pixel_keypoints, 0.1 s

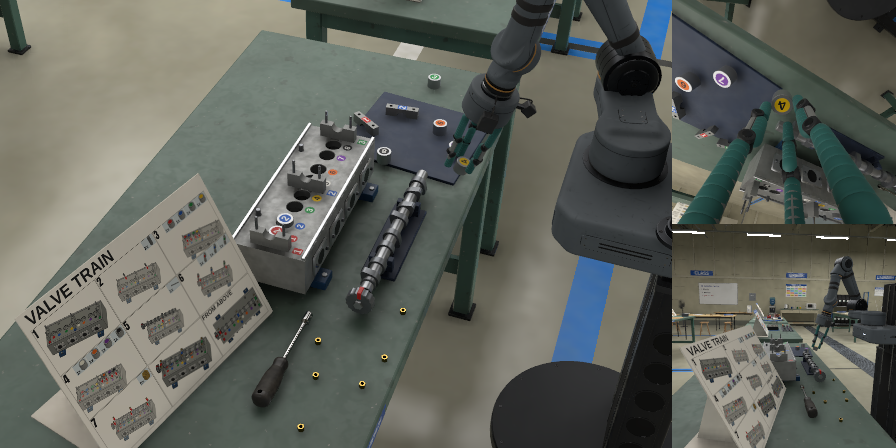R 261 -134 2033, -26 64 72, 74 61 -28, 37. Base. Camera 1320, 1 -75 -66

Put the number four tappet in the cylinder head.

R638337493609388493628409494 B500500500
